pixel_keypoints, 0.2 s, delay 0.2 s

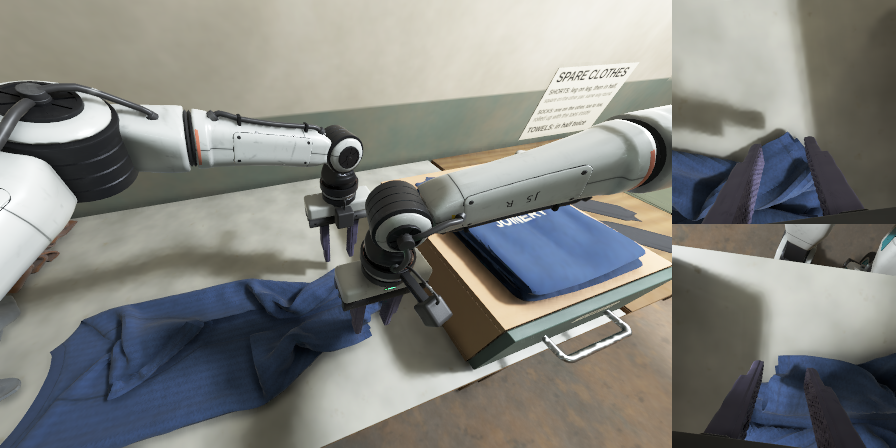R 66 181 419, 0 73 68, -96 19 -21, 46. L 6 68 538, 0 73 68, 96 -19 20, 46. Base. Head 0 43. Camera 1290, 0 -73 -68

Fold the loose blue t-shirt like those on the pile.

R539596515 L501492505512541510488554498 B500500500 E499500
